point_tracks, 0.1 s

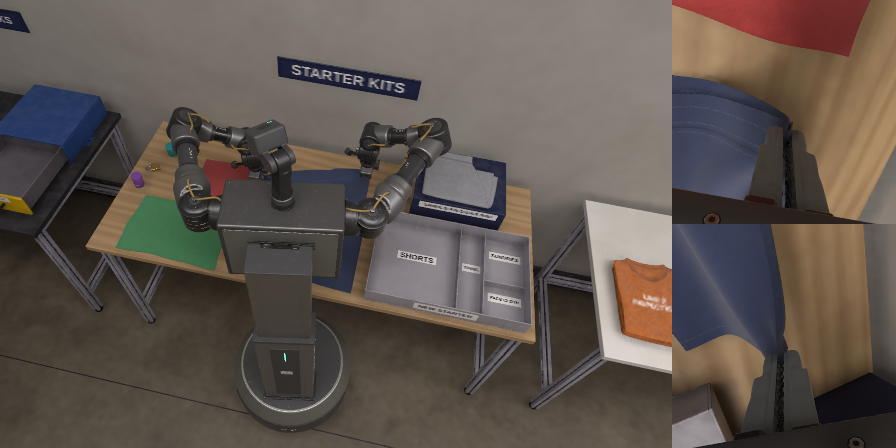R 129 -216 1987, 3 25 97, 19 -95 24, 3. L -318 -207 2053, 3 24 97, 20 -95 23, 4. Base. Camera 1681, 5 -58 -81
0: (367.3, 159.8, 1.871)
1: (365.8, 173.3, 1.985)
2: (366.8, 168.1, 1.990)
10: (255.1, 164.1, 1.937)
11: (261.0, 171.7, 2.056)
12: (259.7, 177.0, 2.051)
base: (0.000, 0.000, 0.000)

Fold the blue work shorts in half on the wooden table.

0: (367.3, 159.6, 1.870)
1: (365.9, 172.7, 1.984)
2: (366.8, 168.2, 1.989)
10: (255.0, 163.8, 1.936)
11: (261.0, 171.4, 2.055)
12: (259.7, 176.7, 2.049)
